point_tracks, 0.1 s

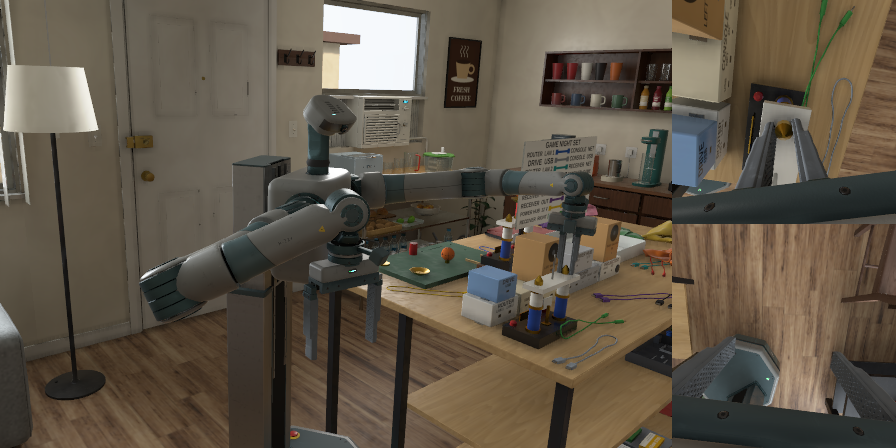R 12 227 1069, -3 97 24, -82 11 -56, 128. L 690 136 1682, -3 97 24, 85 15 -51, 22. Base. Camera 712, 3 -97 -24
0: (343.3, 282.5, 1.040)
1: (371.7, 333.4, 1.110)
2: (308.3, 351.3, 1.027)
10: (570.1, 229.6, 1.653)
11: (572.3, 269.7, 1.672)
12: (557.5, 266.9, 1.693)
base: (0.000, 0.000, 0.000)

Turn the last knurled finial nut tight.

0: (343.4, 282.5, 1.040)
1: (371.7, 333.5, 1.110)
2: (308.3, 351.4, 1.027)
10: (570.0, 229.6, 1.652)
11: (568.7, 269.9, 1.667)
12: (560.9, 266.6, 1.696)
